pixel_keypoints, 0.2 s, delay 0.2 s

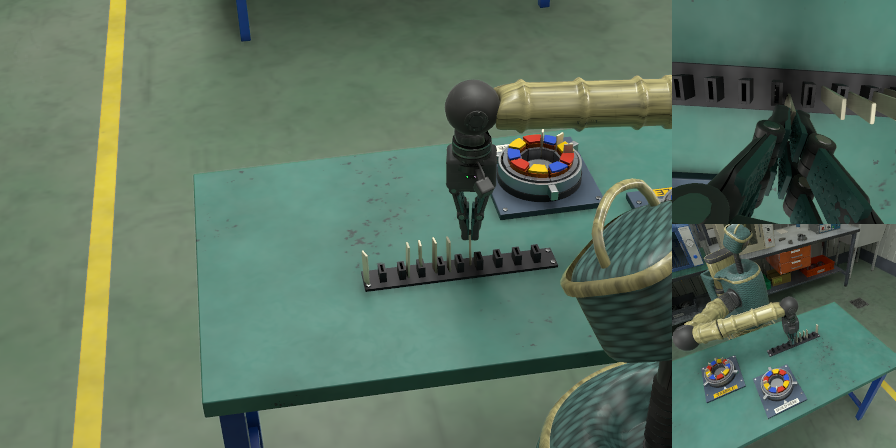R 228 0 1868, 6 79 61, -99 -2 12, 3. Base. Camera 1234, -6 -79 -61

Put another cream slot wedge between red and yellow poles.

R633406497638492498627492497
